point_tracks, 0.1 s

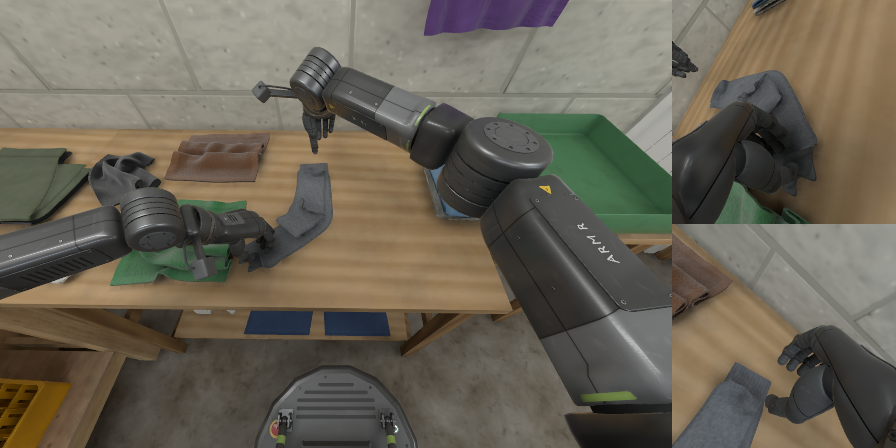R -54 -212 637, 0 59 81, -6 -81 59, 41, tips 15 19 125, 21 75 125, 4 74 125, -13 74 121, -27 77 109. L -171 63 544, 0 59 81, -75 53 -39, 20, tips 15 -29 124, 21 -64 125, 4 -64 125, -12 -65 121, -28 -67 110. Base. Head 0 46. Camera 1272, 0 -59 -81
0: (310.2, 93.4, 0.540)
1: (314.0, 148.0, 0.619)
2: (313.7, 133.6, 0.655)
3: (0.015, 0.019, 0.125)
4: (0.021, 0.075, 0.125)
5: (0.004, 0.074, 0.125)
6: (-0.013, 0.074, 0.121)
7: (-0.027, 0.077, 0.109)
10: (240.3, 218.5, 0.447)
11: (249.2, 256.8, 0.536)
12: (265.0, 246.3, 0.551)
13: (0.015, -0.029, 0.124)
14: (0.021, -0.064, 0.125)
15: (0.004, -0.064, 0.125)
16: (-0.012, -0.065, 0.121)
17: (-0.028, -0.067, 0.110)
base: (0.000, 0.000, 0.000)
head: (0.001, 0.799)

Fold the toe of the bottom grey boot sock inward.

0: (310.0, 93.2, 0.539)
1: (313.8, 147.8, 0.618)
2: (313.6, 133.4, 0.654)
4: (0.021, 0.076, 0.125)
6: (-0.013, 0.075, 0.121)
10: (241.4, 218.7, 0.449)
11: (251.3, 256.0, 0.539)
12: (264.3, 247.4, 0.552)
13: (0.015, -0.033, 0.124)
14: (0.021, -0.061, 0.125)
15: (0.004, -0.060, 0.125)
16: (-0.012, -0.060, 0.121)
17: (-0.028, -0.060, 0.110)
head: (-0.002, 0.798)
